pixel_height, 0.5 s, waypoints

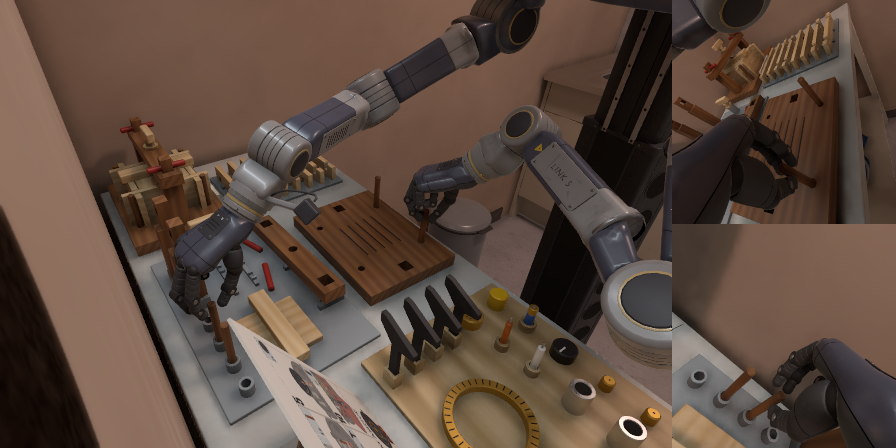R -178 445 413, -14 98 -12, -72 -19 -66, 20, tips 15 29 124, 24 64 125, 7 64 125, -10 40 66, -21 39 59. L 171 455 648, -11 99 3, 90 11 -42, 7, tips 14 -36 124, 24 -58 125, 6 -57 125, -10 -43 56, -22 -42 51. Base. Camera 549, 0 59 81, 100 0 0

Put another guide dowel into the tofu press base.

R211306098499500499486t500505500i500492500m500490500r500500500l500500500 L426214094500500500523t501511500i500489500m500487500r500503508l501503506 B500500500
